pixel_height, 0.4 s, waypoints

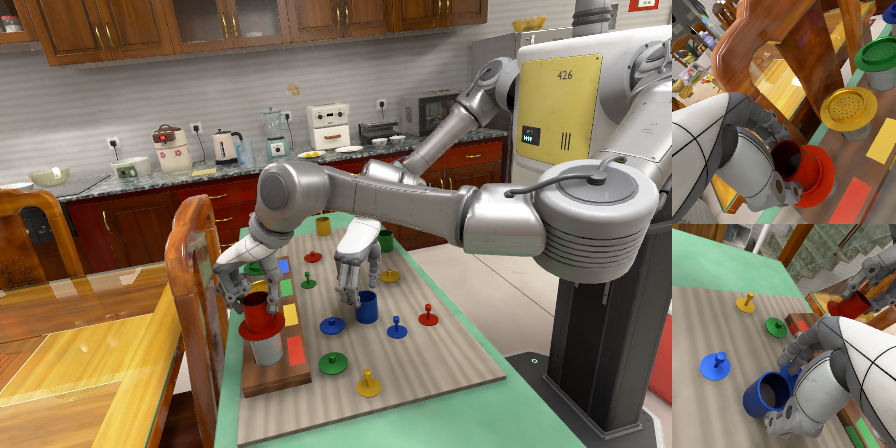R 14 408 647, 0 100 0, -63 0 -78, 56, tips 13 15 134, 25 88 136, 7 86 135, -11 43 71. L -173 336 523, 0 100 0, 96 0 -28, 41, tips 14 -21 134, 26 -80 136, 7 -78 135, -11 -46 60. Base. Camera 485, -4 37 93, 99 11 0

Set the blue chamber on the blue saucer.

R364299053500500500472t501503501i500488500m500495500r500500500 L255304147500500500485t501489498i499507499m500504499r500501501 B500500500
